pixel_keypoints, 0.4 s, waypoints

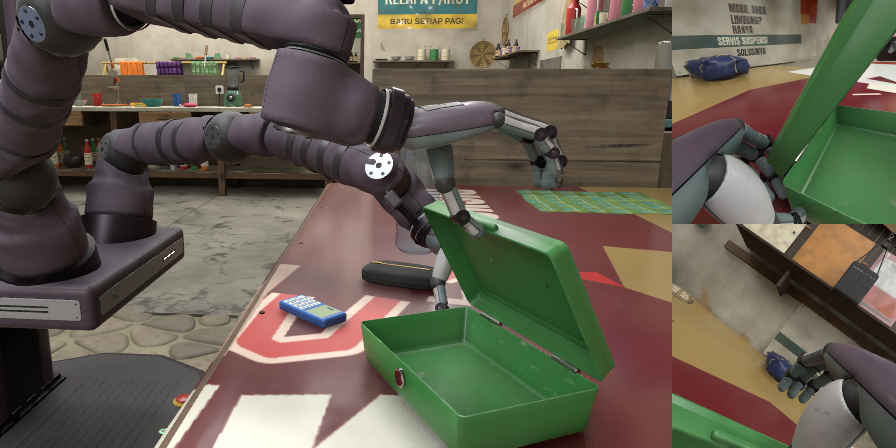R 186 -24 630, 60 76 25, 79 -61 -3, 73, tips 15 -3 140, 21 85 140, 4 86 140, -12 87 136, -27 89 120. L 183 138 821, -8 92 -38, -91 8 40, 23, tips 15 -22 140, 21 -68 141, 4 -52 140, -12 -55 136, -27 -57 121. Camera 348, 0 -98 -22

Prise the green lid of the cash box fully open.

R644309516664483515735404516t501498500i500501500m500501500r500501500l500500500 L618475556589586572650583553t500528500i500471500m500467500r500469501l500467501
